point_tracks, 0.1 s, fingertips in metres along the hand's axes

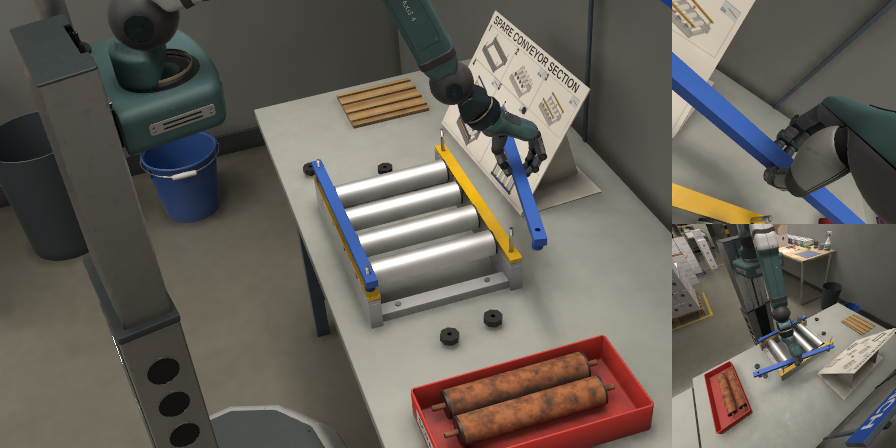R 337 -103 1727, 13 79 60, 99 -12 -5, 17, tips 15 31 124, 23 63 125, 7 63 125. Base. Camera 1220, -12 -79 -60
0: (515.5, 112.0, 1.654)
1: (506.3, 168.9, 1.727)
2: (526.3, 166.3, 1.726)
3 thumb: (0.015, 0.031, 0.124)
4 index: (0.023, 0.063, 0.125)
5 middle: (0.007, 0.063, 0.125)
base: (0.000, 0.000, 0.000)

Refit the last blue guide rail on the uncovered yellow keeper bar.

0: (507.7, 106.2, 1.671)
1: (502.9, 162.4, 1.743)
2: (514.6, 160.6, 1.743)
3 thumb: (0.016, 0.044, 0.120)
4 index: (0.022, 0.056, 0.123)
5 middle: (0.006, 0.056, 0.123)
